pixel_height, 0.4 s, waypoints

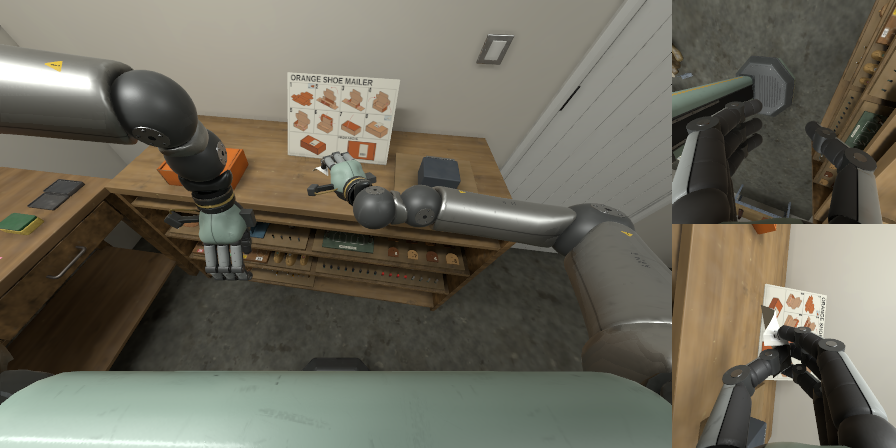R -7 377 473, -33 32 89, -12 -95 29, 0, tips 0 -3 144, 23 3 147, 0 9 147, -23 -2 143. L -199 423 224, 0 98 -21, 0 21 98, 50, tips 0 34 145, 23 -33 146, 0 -33 146, -23 -33 146. Base. Head 0 53. Camera 595, 0 80 60, 100 0 0

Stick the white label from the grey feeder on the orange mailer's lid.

R333166218500500500500t500508497i500500500m500481490r500500500 L241259172500501499501t500500500i500500500m500500500r500500500 B521631455
